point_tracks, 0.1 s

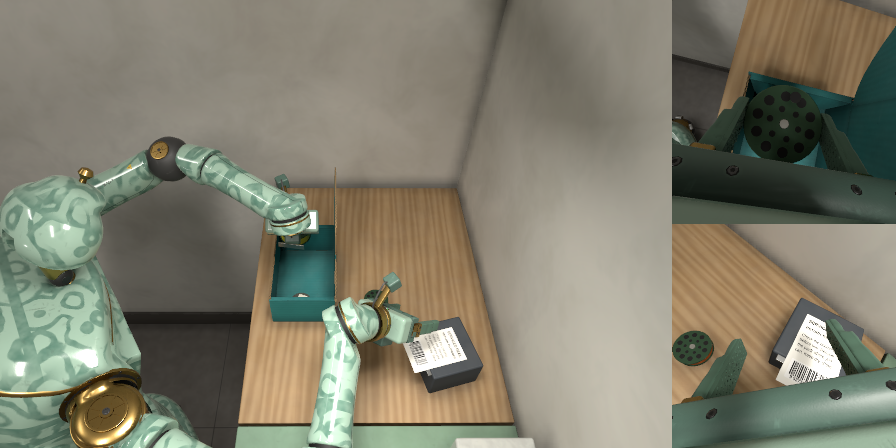R 156 188 967, 67 8 74, 71 23 -66, 84. L -95 11 1120, -2 14 99, 100 -2 2, 71. Base. Camera 986, 1 -66 -75
0: (376.7, 320.0, 0.878)
1: (392.0, 307.1, 1.001)
2: (434.2, 325.5, 0.932)
10: (290.8, 219.9, 1.001)
11: (313.8, 227.2, 1.121)
12: (274.8, 227.8, 1.119)
base: (0.000, 0.000, 0.000)

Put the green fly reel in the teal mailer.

0: (385.8, 299.5, 0.899)
1: (388.0, 292.7, 1.029)
2: (432.3, 309.9, 0.973)
10: (290.7, 219.4, 1.002)
11: (311.7, 227.0, 1.121)
12: (277.0, 227.4, 1.119)
base: (0.000, 0.000, 0.001)
